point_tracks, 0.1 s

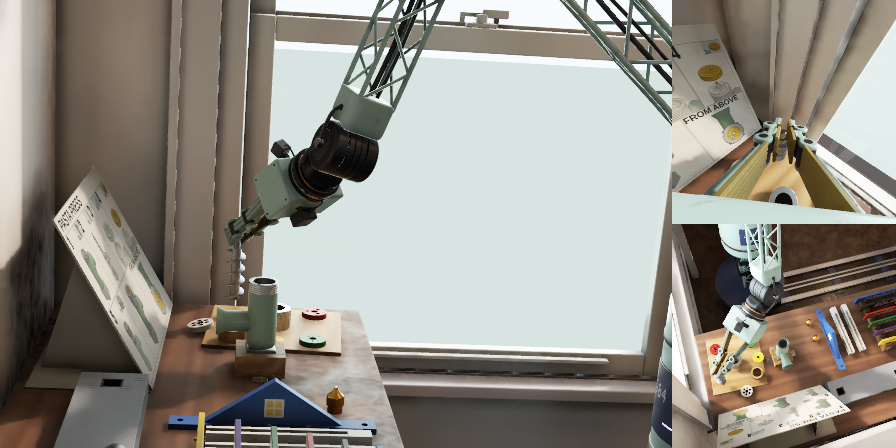R -175 15 2040, -56 39 73, 77 -10 63, 11. Camera 674, 7 -97 -24
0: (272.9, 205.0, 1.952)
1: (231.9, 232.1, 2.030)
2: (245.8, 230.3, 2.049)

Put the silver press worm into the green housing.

0: (280.3, 191.6, 1.907)
1: (238.8, 219.9, 1.985)
2: (247.7, 218.7, 1.999)
